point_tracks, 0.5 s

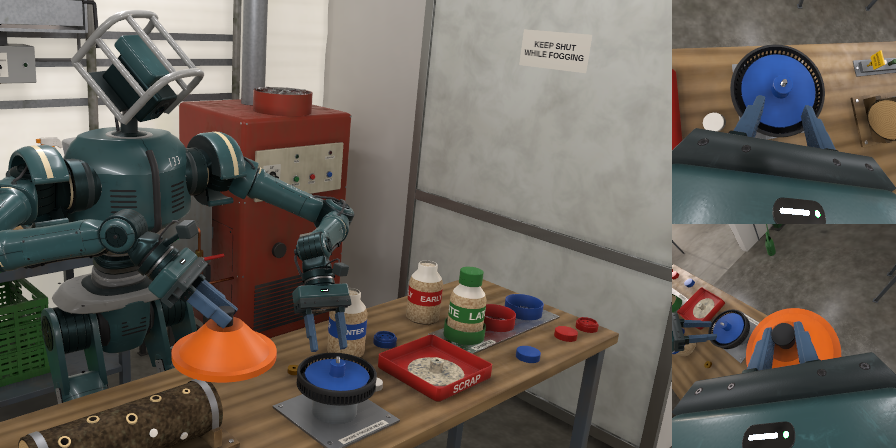R -178 146 1140, 76 64 10, -11 28 -95, 28. L -15 244 1438, 15 93 -34, -93 2 -37, 52. Base. Camera 797, 6 -95 -30
0: (166.4, 265.8, 1.128)
1: (228.4, 307.3, 1.163)
2: (220.6, 319.4, 1.117)
10: (319.0, 286.6, 1.479)
11: (310.8, 344.5, 1.424)
12: (344.0, 341.7, 1.451)
base: (0.000, 0.000, 0.000)

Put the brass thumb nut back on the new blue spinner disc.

0: (166.4, 265.7, 1.128)
1: (226.2, 310.7, 1.149)
2: (223.0, 315.7, 1.130)
10: (302.3, 285.7, 1.522)
11: (291.3, 343.7, 1.501)
12: (320.7, 339.1, 1.539)
